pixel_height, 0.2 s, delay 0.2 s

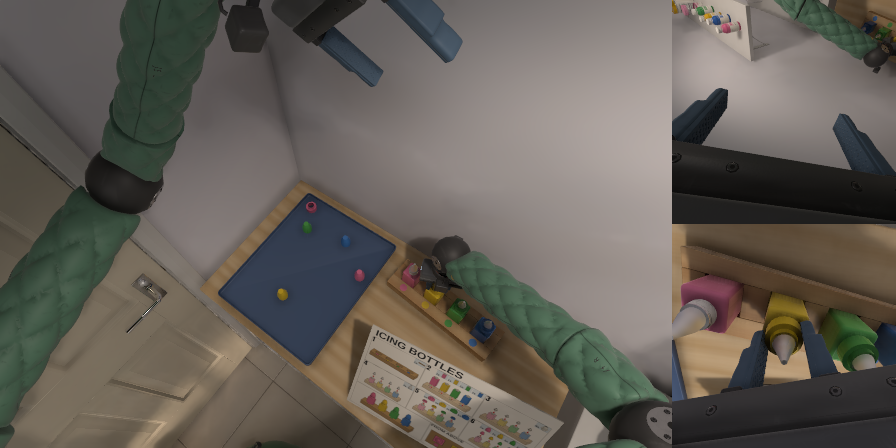R 215 1062 388, 0 100 0, 97 0 -25, 35. L 47 257 323, 72 67 -18, -48 68 55, 110. Base. Camera 1169, -5 87 49, 100 6 0

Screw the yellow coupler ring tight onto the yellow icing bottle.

R436286106501602500489 L401059912 B500500500
